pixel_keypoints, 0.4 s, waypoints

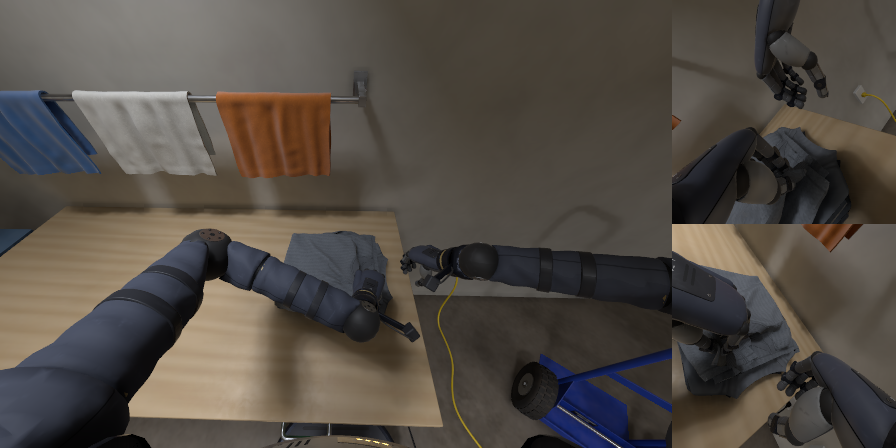R 218 148 638, 0 69 72, -49 -63 61, 30, tips 15 24 125, 21 69 125, 4 70 125, -13 70 122, -28 72 109. L 99 194 640, 0 47 88, -36 82 -44, 0, tips 14 -40 125, 19 -55 127, 4 -54 125, -13 -47 122, -28 -49 109. Base. Head 0 46. Camera 1494, 0 -70 -72

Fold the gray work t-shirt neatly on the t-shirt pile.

R587538500580584504570568496t500499500i500501500m500500500r500500500l500499500 L542600515534615518537604516t505464482i500522491m501509495r500500500l500500500 B500500500
